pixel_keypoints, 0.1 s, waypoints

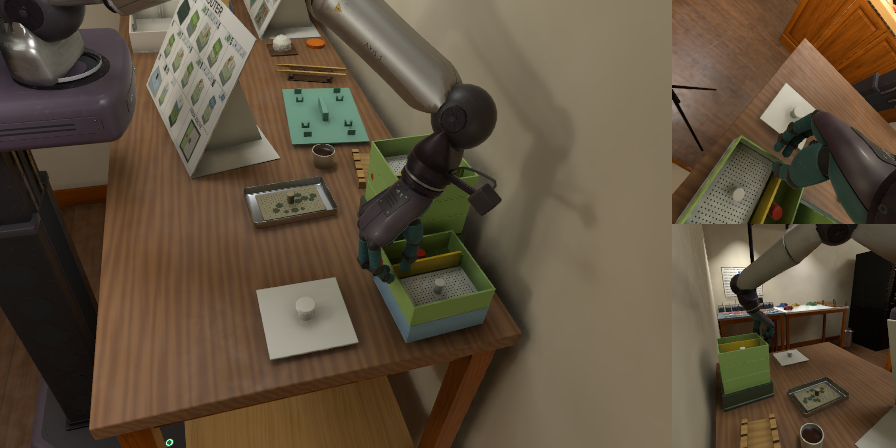R 86 63 725, 17 68 71, -93 34 -11, 12, tips 15 33 125, 24 60 125, 6 60 125, -10 41 66, -22 39 60. Base. Camera 625, 6 -74 -67

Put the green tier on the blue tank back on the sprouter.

R547502532561581528549587529t500506500i500493500m500492500l500500500 B501500500
